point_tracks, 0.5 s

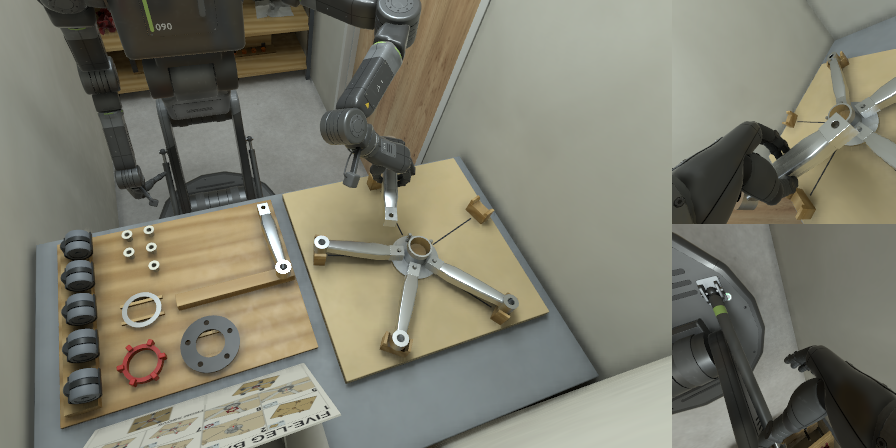R -661 -145 1547, 25 -35 90, -72 55 42, 96, tips 15 -12 123, 21 106 124, 4 106 125, -12 107 122, -28 104 102. L 126 -105 994, 4 33 94, -100 -4 6, 28, tips 15 -25 124, 24 -68 125, 6 -68 125, -10 -43 56, -22 -42 51. Base. Camera 1776, 11 -54 -84
0: (130.7, 192.6, 1.439)
1: (162.1, 173.6, 1.523)
2: (144.8, 192.4, 1.571)
3: (0.015, -0.012, 0.123)
4: (0.021, 0.106, 0.124)
5: (0.004, 0.106, 0.125)
6: (-0.012, 0.107, 0.122)
7: (-0.028, 0.104, 0.102)
10: (393.5, 153.2, 0.881)
11: (378.7, 177.9, 0.996)
12: (399.3, 178.5, 0.993)
13: (0.015, -0.025, 0.124)
14: (0.024, -0.068, 0.125)
15: (0.006, -0.068, 0.125)
16: (-0.010, -0.043, 0.056)
17: (-0.022, -0.042, 0.051)
base: (0.000, 0.000, 0.000)

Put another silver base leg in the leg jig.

0: (130.7, 192.6, 1.439)
1: (162.1, 173.5, 1.523)
2: (144.8, 192.4, 1.571)
6: (-0.013, 0.107, 0.122)
10: (409.1, 165.5, 0.945)
11: (392.3, 187.5, 1.058)
12: (404.7, 183.9, 1.062)
13: (0.018, -0.050, 0.116)
14: (0.022, -0.055, 0.122)
15: (0.006, -0.058, 0.122)
